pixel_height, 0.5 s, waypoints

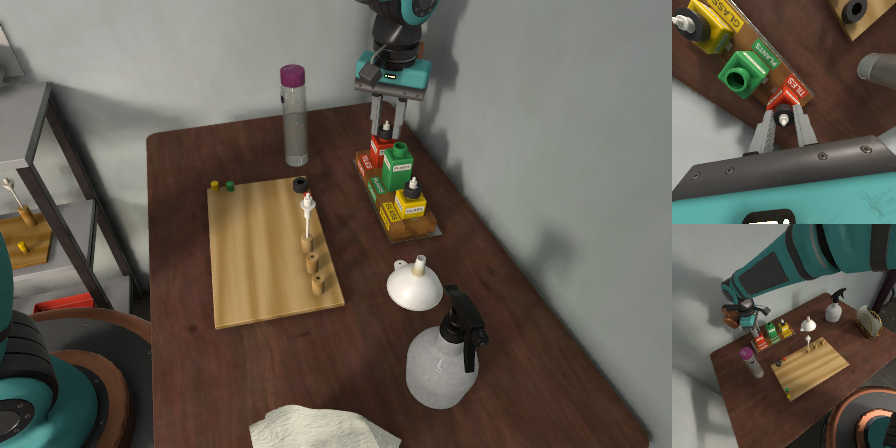R 96 424 673, -1 100 0, -95 -1 30, 26. Camera 522, 1 70 72, 100 -2 0

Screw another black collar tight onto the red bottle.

R385129095500641500474
